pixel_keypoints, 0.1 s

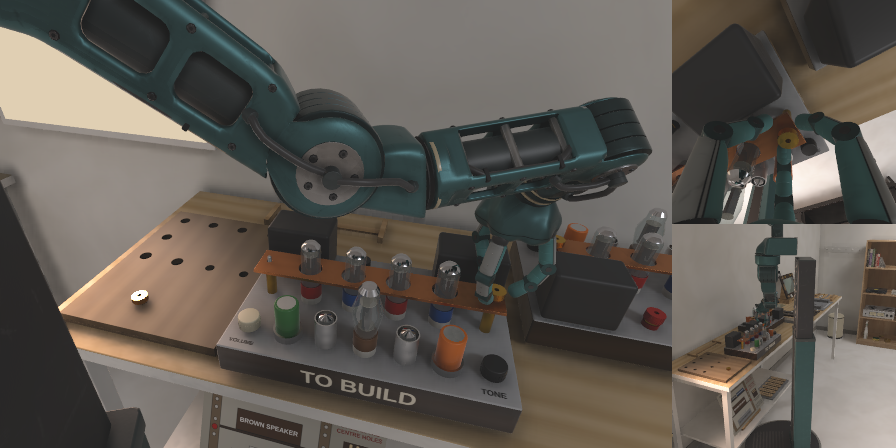R 224 83 560, -3 85 53, 28 51 -81, 34, tips 0 -24 152, 21 12 153, -25 14 153. Base. Camera 497, 2 -85 -52

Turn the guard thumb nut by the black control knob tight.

R671473504640568500660602507t500501500i499500500m506497499 B500500500
